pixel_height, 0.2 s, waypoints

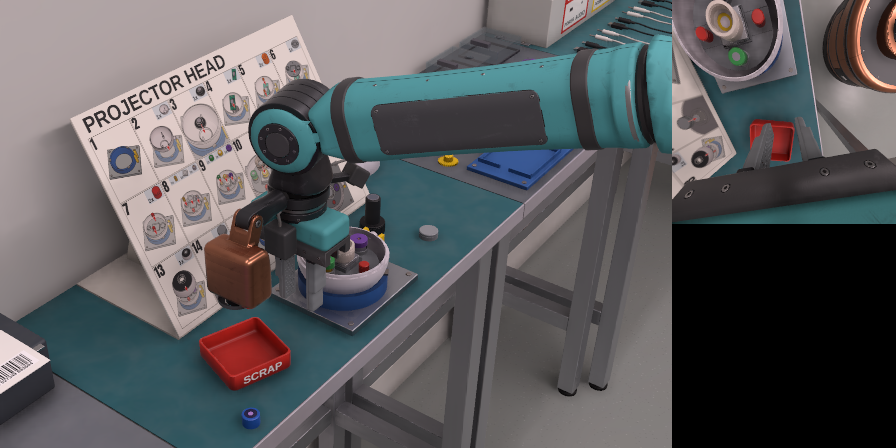R -38 715 946, 0 100 1, 80 0 -60, 31. Camera 803, 0 55 84, 100 -1 0

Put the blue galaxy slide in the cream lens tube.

R279331075499500501500
